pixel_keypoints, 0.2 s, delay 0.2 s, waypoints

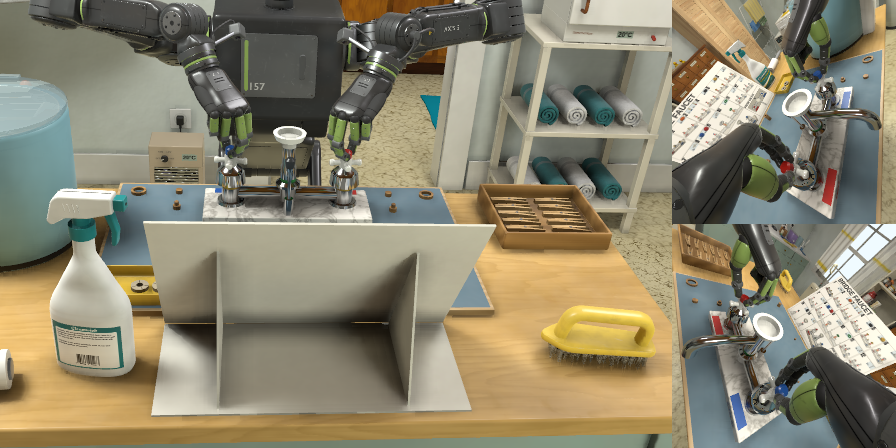R -184 -135 1401, -6 86 50, 71 39 -59, 9, tips 15 37 123, 23 60 125, 6 61 125, -10 43 56, -22 42 51. L 20 -131 1424, -7 86 50, 61 -36 70, 9, tips 15 -35 123, 24 -58 125, 5 -60 125, -10 -43 56, -22 -42 51. Base. Camera 744, 7 -86 -50

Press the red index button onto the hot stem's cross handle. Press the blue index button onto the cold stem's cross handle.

R394286501391381499397386502t502521491i499489496m500488494r500500500l501499500 L515292500513386497507390502t502482493i498510496m500507497r500501500l500500500 B500500500
